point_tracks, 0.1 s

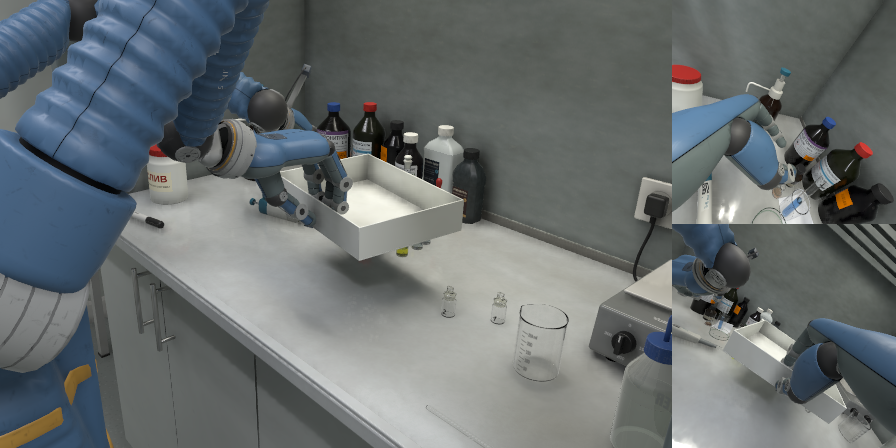R -40 -24 1149, 33 72 61, 71 -61 35, 0, tips 27 60 197, 37 86 200, 8 83 199, -22 81 194. L -60 -196 1591, 60 31 73, 70 22 -68, 25, tips 27 -39 198, 28 -111 200, 11 -70 120, -18 -65 106. Camera 595, 1 -92 -39
0: (287.7, 156.7, 1.076)
1: (308.5, 212.9, 1.145)
2: (316.6, 206.1, 1.152)
3: (0.027, 0.060, 0.197)
4: (0.037, 0.086, 0.200)
5: (0.008, 0.083, 0.199)
6: (-0.022, 0.081, 0.194)
10: (278.2, 123.0, 1.503)
11: (316.8, 145.0, 1.576)
12: (304.5, 142.5, 1.607)
13: (0.027, -0.039, 0.198)
14: (0.028, -0.111, 0.200)
15: (0.011, -0.070, 0.120)
16: (-0.018, -0.065, 0.106)

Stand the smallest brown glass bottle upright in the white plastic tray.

0: (291.0, 157.3, 1.074)
1: (312.4, 213.2, 1.144)
2: (320.4, 206.3, 1.151)
3: (0.030, 0.085, 0.188)
4: (0.036, 0.070, 0.193)
5: (0.008, 0.078, 0.196)
6: (-0.021, 0.078, 0.192)
10: (278.1, 123.0, 1.504)
11: (316.0, 144.9, 1.578)
12: (305.1, 142.7, 1.605)
13: (0.026, -0.043, 0.198)
14: (0.028, -0.107, 0.200)
